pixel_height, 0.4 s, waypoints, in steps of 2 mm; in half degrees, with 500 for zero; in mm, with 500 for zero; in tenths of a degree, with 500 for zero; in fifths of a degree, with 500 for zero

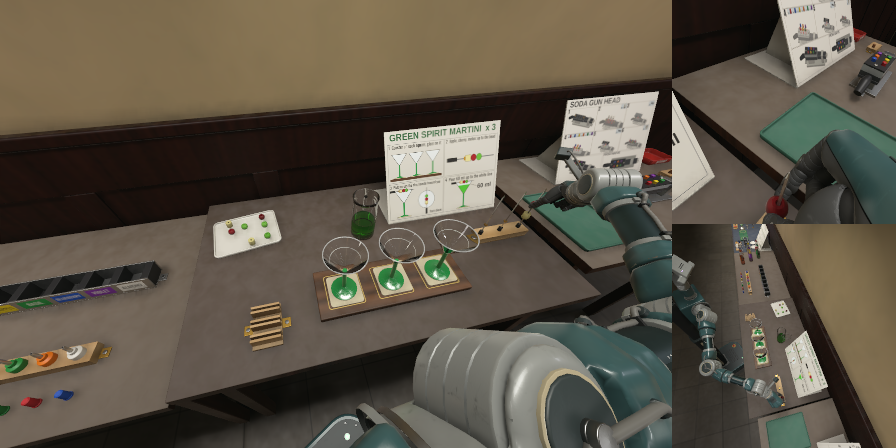R 601 470 537, -22 91 36, 85 0 53, 4, tips 17 33 124, 16 59 125, 6 45 63, -10 43 56, -22 42 51. Base. Head -38 46. Camera 1418, 0 72 70, 100 0 0

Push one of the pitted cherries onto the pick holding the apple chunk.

R531209461500500500496t503529487i505472486m500500500r500500500l500500500 B500500500 E501500
